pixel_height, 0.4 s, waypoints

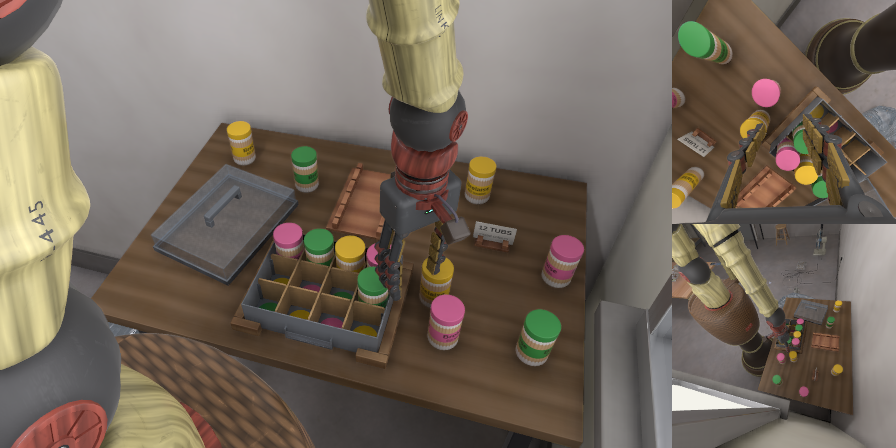R 85 642 510, 0 100 0, -89 0 -45, 61. Base. Camera 766, -3 72 69, 100 4 0

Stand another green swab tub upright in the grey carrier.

R519297124500500500500 B500500500
